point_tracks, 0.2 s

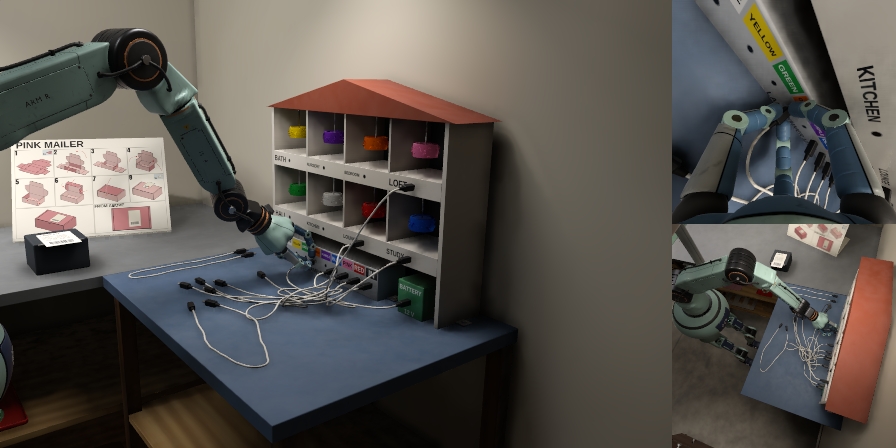R -69 81 1377, 62 53 58, 77 -23 -60, 11, tips 0 -11 147, 13 7 147, -13 7 144. Base. Camera 454, 1 -97 -24
0: (270.5, 230.9, 1.307)
1: (300.5, 259.1, 1.386)
2: (310.3, 256.5, 1.368)
3: (0.000, -0.011, 0.147)
4: (0.013, 0.007, 0.147)
5: (-0.013, 0.007, 0.144)
base: (0.000, 0.000, 0.000)

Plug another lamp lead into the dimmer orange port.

0: (276.0, 232.0, 1.302)
1: (305.7, 258.7, 1.383)
2: (312.4, 256.8, 1.372)
3: (0.000, 0.004, 0.139)
4: (0.014, 0.007, 0.147)
5: (0.001, -0.006, 0.134)
